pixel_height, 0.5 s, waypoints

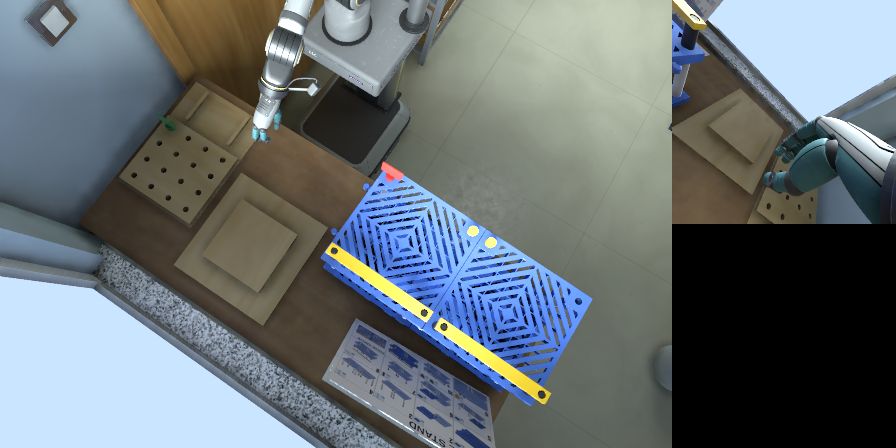R -157 939 435, 0 100 0, -60 0 -80, 23, tips 13 21 105, 17 57 106, 3 57 106. Base. Camera 1264, 0 98 22, 100 1 0

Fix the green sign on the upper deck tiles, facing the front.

R271131325500500500501t500500500i500499500m500500500 B505486500
